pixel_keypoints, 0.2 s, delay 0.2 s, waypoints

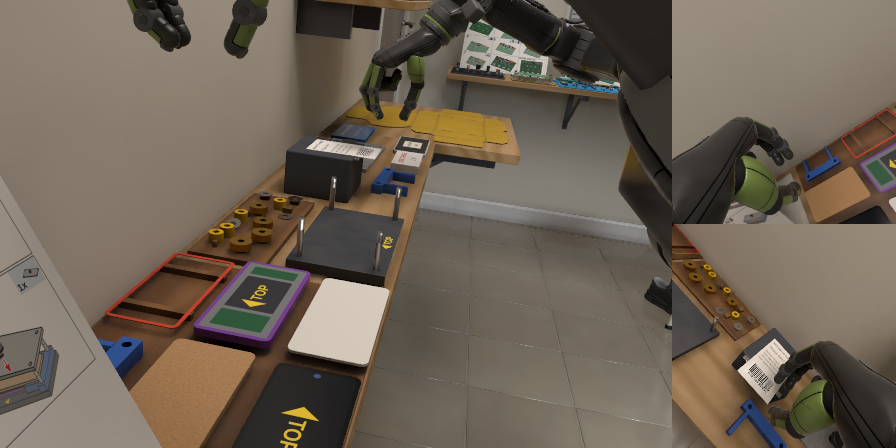R 92 -186 1031, -9 93 35, -99 -6 -9, 27, tips 15 26 125, 24 68 126, 6 68 125, -10 40 66, -22 39 60. L -86 -126 408, -10 93 36, 98 16 -15, 27, tips 15 -26 125, 24 -68 125, 7 -68 125, -10 -40 66, -21 -39 60. Base. Camera 327, 10 -93 -35

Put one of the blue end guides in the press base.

R563222505569335505538332505t500500500i500500500m500500500r500500500l501500499 L370066505403231504329218506t500500500i500500500m500500500r500500500l500500499
